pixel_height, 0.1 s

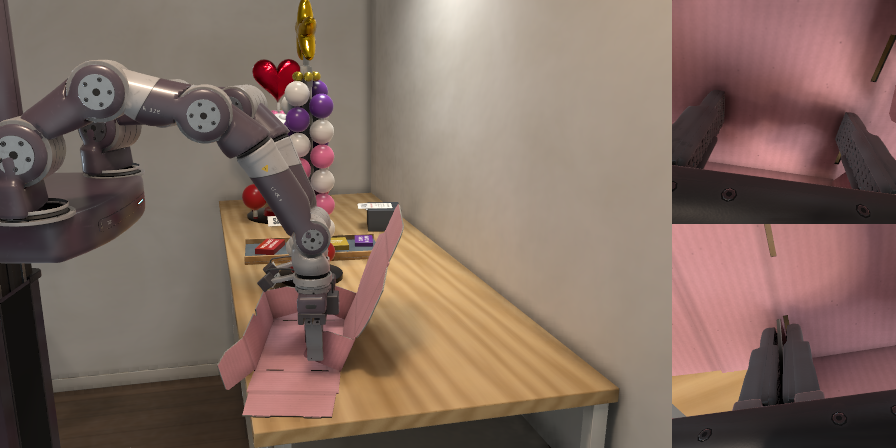R -43 530 1103, 2 100 0, 5 0 100, 8. L -53 558 1282, 0 100 0, 4 0 100, 94. Base. Camera 572, 0 25 97, 100 1 0

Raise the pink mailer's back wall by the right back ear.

R308356031500499502498 L313330004500499500501 B500500500
